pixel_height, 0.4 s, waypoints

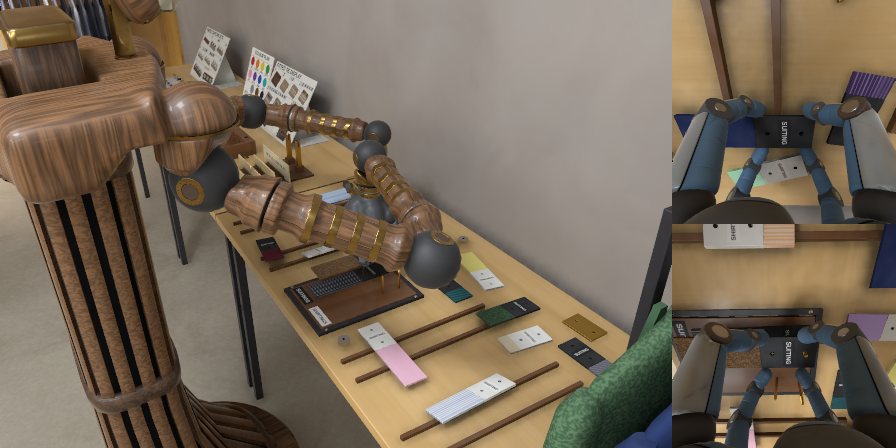R 54 844 1338, -2 100 5, 95 4 -31, 66, tips 0 -43 178, 44 -4 178, -3 43 178, -44 3 178. L 97 907 1638, 0 100 0, -96 0 29, 80, tips 0 50 180, 50 1 180, -1 -50 180, -51 -1 180. Base. Camera 928, -2 49 87, 100 4 0

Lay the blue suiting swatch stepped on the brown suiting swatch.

R368257063498500498485t500505498i491504497m504492497r508497497 L377217021500500500485t500496498i492499497m502508497r509502497 B500500500
